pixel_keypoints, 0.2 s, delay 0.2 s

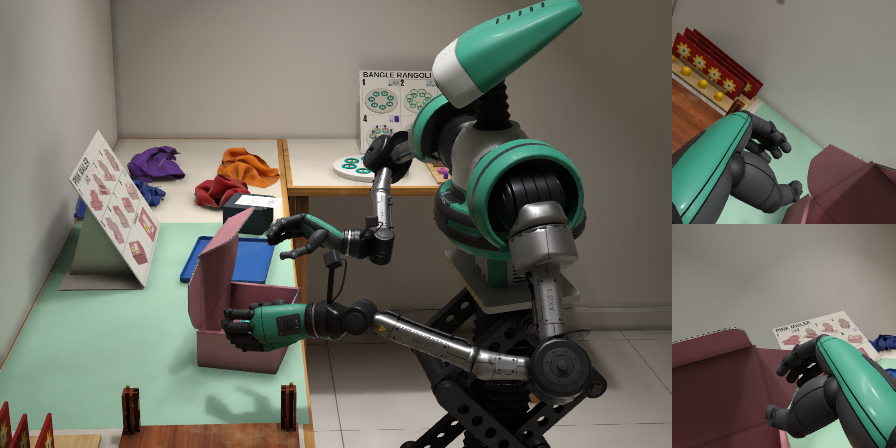R -120 44 1950, -84 42 -33, -53 -75 39, 37, tips 15 21 124, 21 73 125, 4 72 125, -13 72 122, -28 75 109. L -164 154 1618, -62 -3 79, 78 -20 60, 36, tips 15 -21 124, 21 -72 126, 4 -72 125, -13 -73 122, -27 -74 110. Base. Camera 1688, 3 -94 -35

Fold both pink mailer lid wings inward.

R486483516447532512435510514t500500500i500500500m500500500r500500500l500500500 L445641500t500500500i500500500m500500500l500500500 B500500500
